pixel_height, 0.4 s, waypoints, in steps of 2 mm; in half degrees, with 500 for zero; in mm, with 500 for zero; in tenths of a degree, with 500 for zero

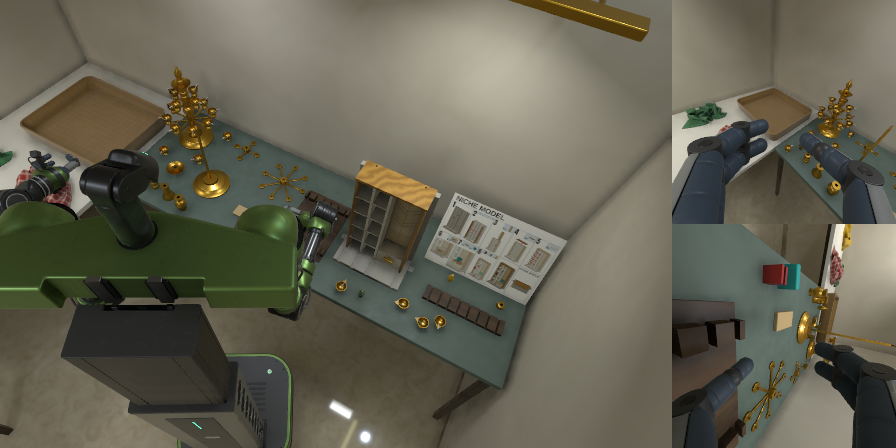R -103 1359 937, -78 47 42, -49 -87 5, 66, tips 0 -42 146, 12 41 147, -12 41 147. L -758 979 855, -28 35 90, 96 1 29, 34, tips 0 26 145, 12 -25 147, -12 -25 146. Base. Camera 2276, 5 83 56, 100 -6 0

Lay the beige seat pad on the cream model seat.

R270211452512456454501t500500500i500501500m500501500 L058158648500500500499t500500500i500500500m500500500 B500500500
